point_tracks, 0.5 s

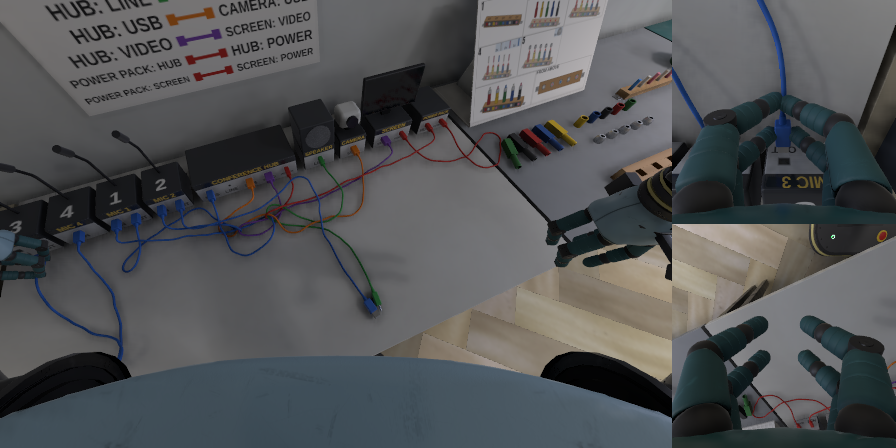R 371 41 417, 0 49 87, -100 0 0, 27, tips 18 -21 131, 19 22 131, -19 22 131, -19 -22 131. L -636 91 563, -1 49 87, -92 34 -20, 0, tips 16 2 130, 19 -8 130, -19 -13 130, -19 12 130. Base. Head 0 60. Camera 572, 0 -50 -87
0: (651.9, 207.5, 0.312)
1: (587.2, 249.0, 0.417)
2: (557.2, 249.0, 0.417)
3: (0.018, -0.021, 0.131)
4: (0.019, 0.022, 0.131)
5: (-0.019, 0.022, 0.131)
6: (-0.019, -0.022, 0.131)
10: (-34.2, 241.9, 0.458)
11: (28.5, 267.9, 0.561)
12: (39.3, 264.4, 0.565)
13: (0.016, 0.002, 0.130)
14: (0.019, -0.008, 0.130)
15: (-0.019, -0.013, 0.130)
16: (-0.019, 0.012, 0.130)
base: (0.000, 0.000, 0.000)
head: (-0.001, 1.049)

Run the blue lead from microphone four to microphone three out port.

0: (651.9, 207.4, 0.312)
1: (587.1, 249.0, 0.417)
2: (557.1, 248.9, 0.417)
3: (0.018, -0.022, 0.131)
10: (-33.9, 241.0, 0.460)
11: (29.0, 263.2, 0.567)
12: (39.7, 259.9, 0.571)
13: (0.019, -0.028, 0.107)
14: (0.019, 0.035, 0.092)
15: (-0.019, 0.030, 0.095)
16: (-0.019, -0.032, 0.094)
head: (-0.001, 1.047)
